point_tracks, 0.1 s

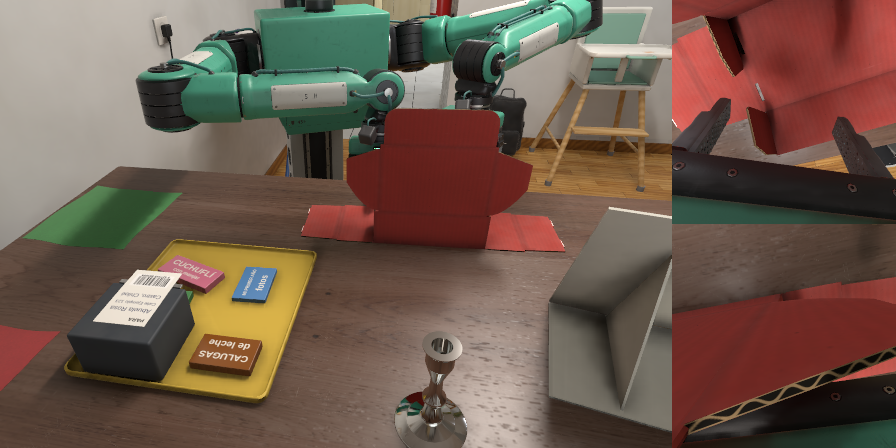R 81 -50 866, -1 93 38, -99 -6 13, 0. L 260 -110 885, 1 88 47, -79 -28 54, 100. Base. Camera 504, -2 -84 -54
0: (378.3, 137.6, 0.821)
1: (380.7, 198.1, 0.865)
2: (370.6, 197.6, 0.868)
10: (471.0, 109.7, 0.828)
11: (435.8, 162.9, 0.917)
12: (492.0, 175.5, 0.852)
base: (0.000, 0.000, 0.000)

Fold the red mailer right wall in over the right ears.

0: (378.2, 140.9, 0.825)
1: (380.5, 200.7, 0.871)
2: (370.5, 200.2, 0.873)
10: (476.3, 108.1, 0.839)
11: (445.6, 159.8, 0.936)
12: (493.5, 175.4, 0.850)
